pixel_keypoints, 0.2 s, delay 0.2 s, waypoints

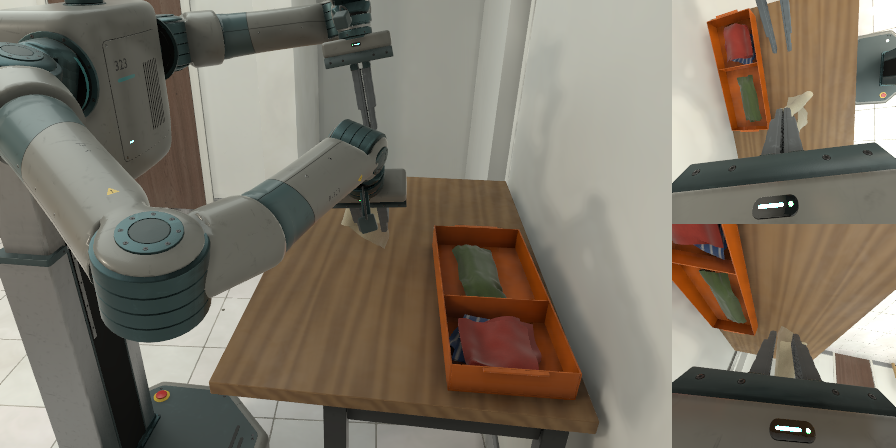R 68 -1 951, 15 39 91, -99 1 16, 28. L 68 -198 1031, 18 94 28, -98 14 17, 2. Base. Camera 625, -1 -89 -45

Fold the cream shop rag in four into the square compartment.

R525472516545495522519495521 L529250502530344499537344494 B499501500
